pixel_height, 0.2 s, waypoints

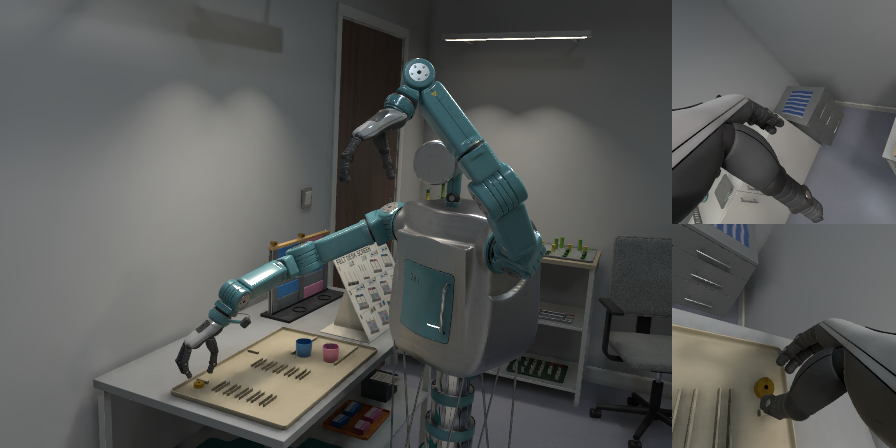R -341 696 1500, 1 100 0, -88 1 -47, 42, tips 15 19 124, 21 76 125, 4 75 125. L 70 125 1216, 0 100 0, 84 0 55, 96, tips 15 12 123, 21 -106 124, 4 -106 125. Base. Camera 750, 1 18 98, 100 -4 0

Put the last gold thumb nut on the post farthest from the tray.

R199370052500500500501t500500500m500500500 L367174624
